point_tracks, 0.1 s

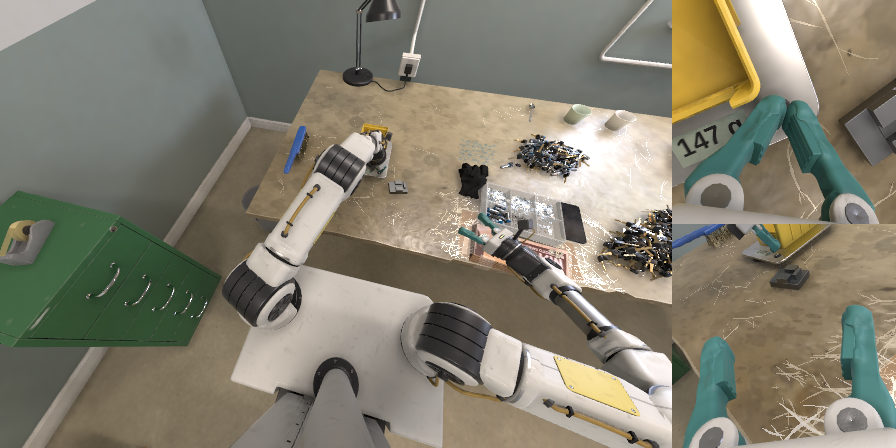R 406 1 664, -54 -63 56, 83 -48 27, 72. L 174 -220 881, 32 19 93, 64 68 -37, 0. Camera 716, 0 -48 -88
0: (511.6, 251.5, 0.597)
1: (461.3, 230.8, 0.652)
2: (482.1, 215.9, 0.677)
10: (374.4, 152.3, 0.770)
11: (381.1, 168.6, 0.877)
12: (377.5, 165.6, 0.884)

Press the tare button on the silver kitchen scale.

0: (511.6, 251.4, 0.598)
1: (461.3, 230.8, 0.652)
2: (482.1, 215.8, 0.677)
10: (374.4, 153.1, 0.775)
11: (381.2, 169.1, 0.882)
12: (377.5, 166.1, 0.890)
